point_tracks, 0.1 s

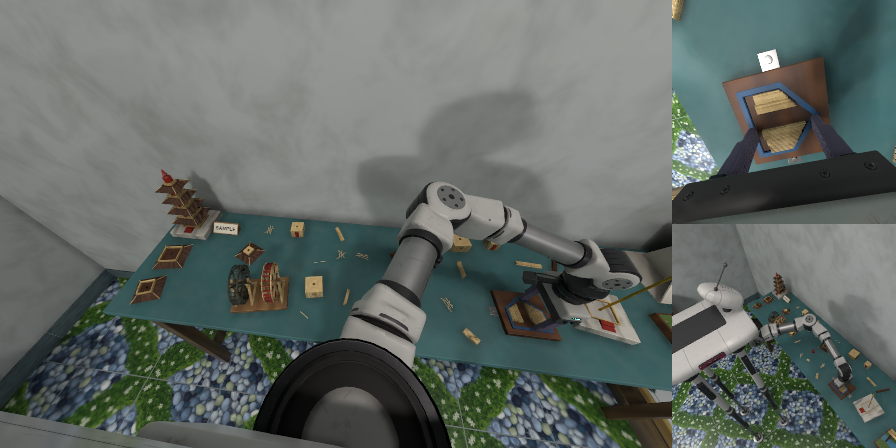R 531 237 606, -1 67 75, 13 -74 66, 73. Base. Camera 638, 0 -67 -74
0: (566.2, 291.1, 0.516)
1: (539.6, 328.6, 0.575)
2: (524.0, 294.2, 0.636)
base: (0.000, 0.000, 0.000)

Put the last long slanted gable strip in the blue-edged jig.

0: (571.7, 285.2, 0.501)
1: (543.8, 324.4, 0.560)
2: (527.5, 289.6, 0.621)
